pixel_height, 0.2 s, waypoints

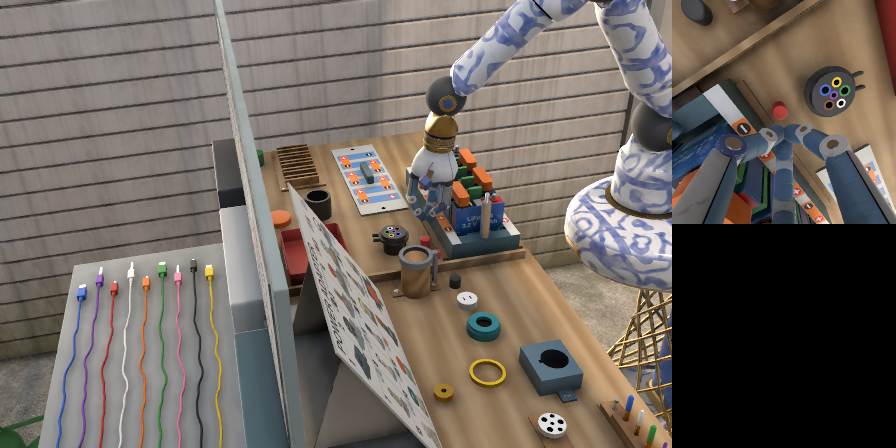R 145 761 1201, -12 99 -1, -65 -7 75, 0, tips 0 -7 147, 7 4 147, -6 4 148. Base. Camera 838, -3 54 84, 100 5 0

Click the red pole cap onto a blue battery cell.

R426216070492492495500t500504498i495496497m507496496 B500500500
